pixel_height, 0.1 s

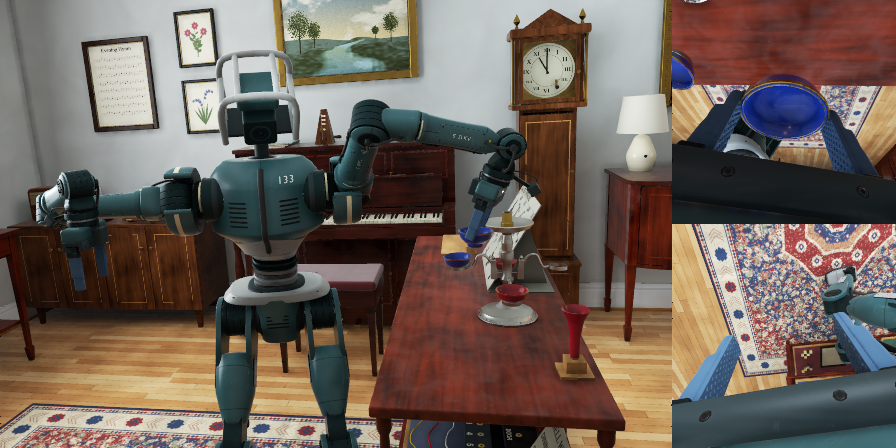R -566 346 1213, 0 100 0, 9 0 100, 89. L 300 306 1266, -32 93 16, -46 -1 -89, 74. Base. Camera 592, -1 21 98, 100 6 0

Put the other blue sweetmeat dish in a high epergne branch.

R091276246 L502237273499487499492 B500500500
